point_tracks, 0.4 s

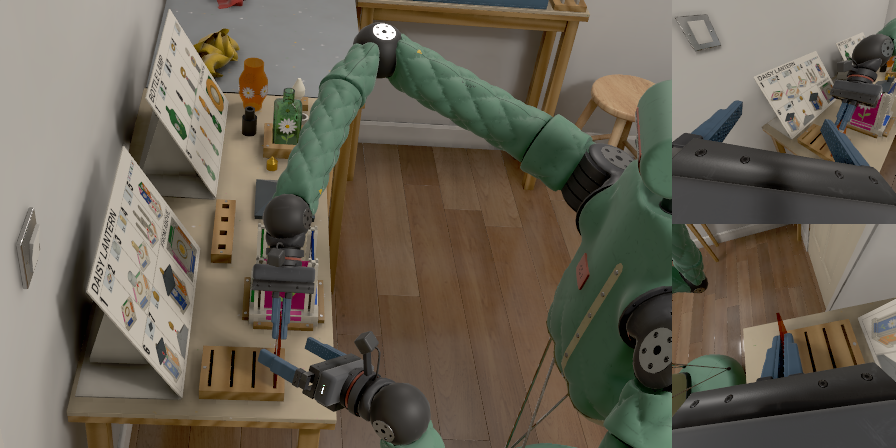R -102 196 1701, -6 100 -7, -99 -7 -11, 4. L -70 198 1461, -78 -36 51, 56 -5 83, 110. Camera 2115, 9 -77 -63
0: (283.2, 265.2, 1.709)
1: (285.2, 331.9, 1.702)
2: (272.1, 331.1, 1.699)
10: (350.7, 385.2, 1.400)
11: (313.9, 344.3, 1.515)
12: (263.6, 357.7, 1.408)

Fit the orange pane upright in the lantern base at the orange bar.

0: (287.1, 234.5, 1.671)
1: (286.4, 302.5, 1.663)
2: (275.1, 301.5, 1.661)
10: (350.8, 385.1, 1.400)
11: (314.0, 344.2, 1.515)
12: (263.7, 357.5, 1.408)
